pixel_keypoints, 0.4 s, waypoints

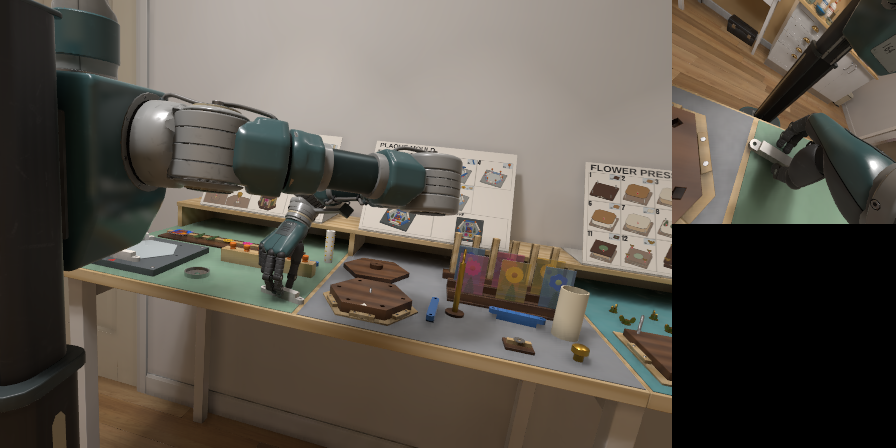R -111 131 831, -10 97 21, -50 13 -86, 23, tips 15 28 124, 24 67 125, 6 64 126, -10 40 66, -22 39 60. Base. Camera 334, 10 -97 -20

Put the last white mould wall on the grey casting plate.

R451512501451591494443597509t499507500i500492500m500490500r500500500l500500500 B500500500
